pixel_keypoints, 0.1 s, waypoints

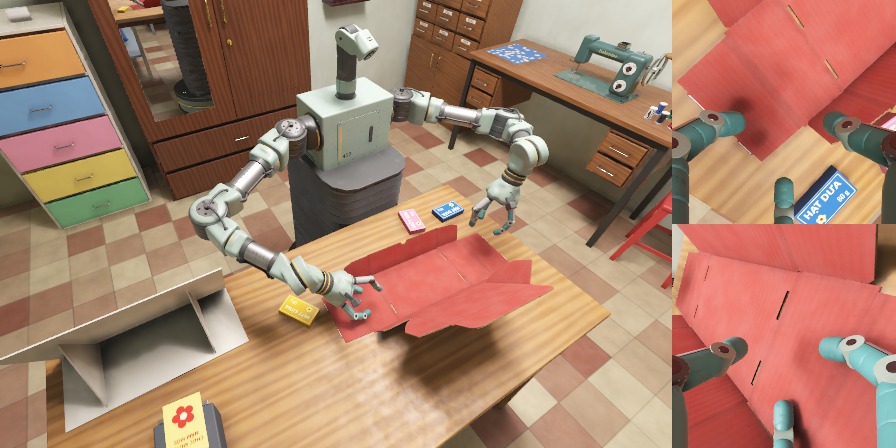R 87 202 987, 74 33 58, -63 65 43, 66, tips 0 -41 147, 35 20 147, -36 20 146. L 452 -4 1088, -27 79 56, -91 -2 -41, 71, tips 0 44 147, 38 -22 147, -38 -22 147. Base. Camera 876, 1 -70 -71

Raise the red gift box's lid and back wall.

R498581473540584478521608474t500505500i495498500m504498500 L660444491629491499651495486t500495500i494504499m507504499 B500500500
